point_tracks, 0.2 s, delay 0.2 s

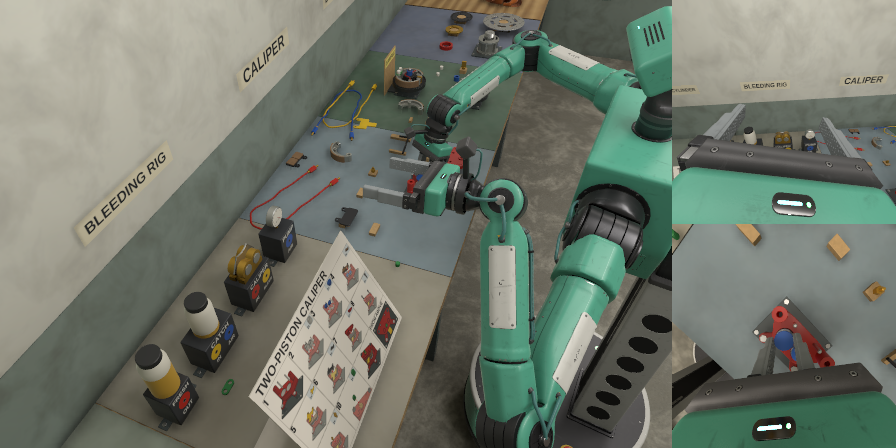R 257 -146 1548, -18 79 58, -54 -57 62, 27. L 85 -83 922, -89 -22 39, 45 -48 75, 110. Base. Camera 1099, -6 -70 -71
0: (433.4, 138.1, 1.479)
1: (426.7, 178.1, 1.534)
2: (416.5, 170.0, 1.563)
10: (449.1, 189.7, 0.875)
11: (396.3, 161.7, 0.971)
12: (368.0, 192.3, 0.873)
base: (0.000, 0.000, 0.000)

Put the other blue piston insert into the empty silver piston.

0: (433.2, 141.2, 1.487)
1: (423.4, 178.5, 1.550)
2: (419.1, 174.9, 1.562)
10: (449.2, 189.7, 0.875)
11: (396.3, 161.7, 0.971)
12: (368.0, 192.3, 0.873)
